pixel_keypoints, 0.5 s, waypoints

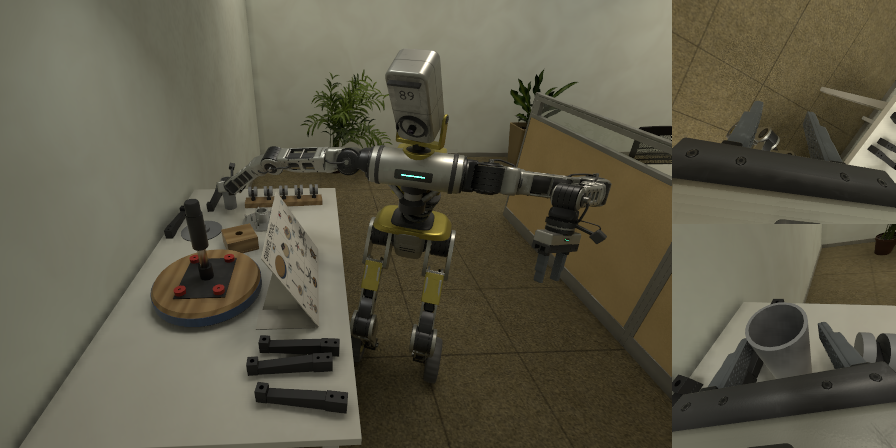R -515 -184 1736, -39 -9 92, 91 -21 37, 82. L 544 135 937, -10 96 25, -91 1 -41, 52. Base. Camera 839, 1 -86 -51

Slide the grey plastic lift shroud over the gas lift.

R394441504381444504401439504 L720510500 B500500500
